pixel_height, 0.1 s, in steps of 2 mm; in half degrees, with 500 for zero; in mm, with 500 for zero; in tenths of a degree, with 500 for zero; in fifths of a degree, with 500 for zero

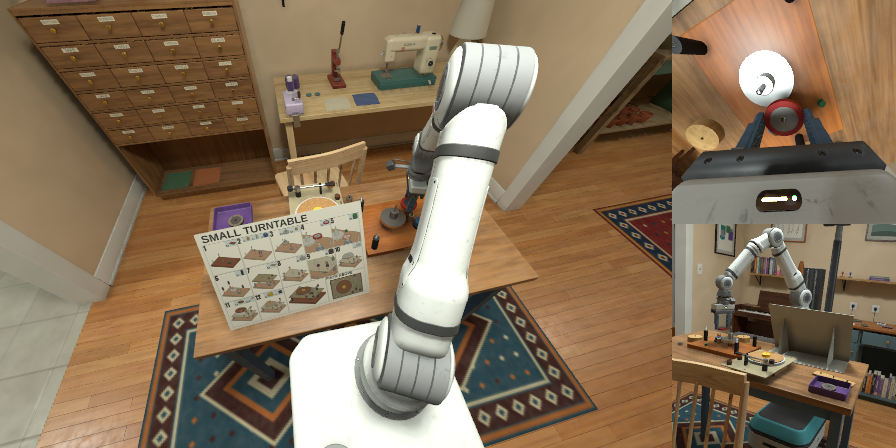R 252 625 595, 0 100 1, 11 -1 99, 54. Base. Head -11 51. Camera 1546, 0 78 62, 100 0 0

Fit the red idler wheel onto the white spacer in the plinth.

R410203456500500500491 B500500500
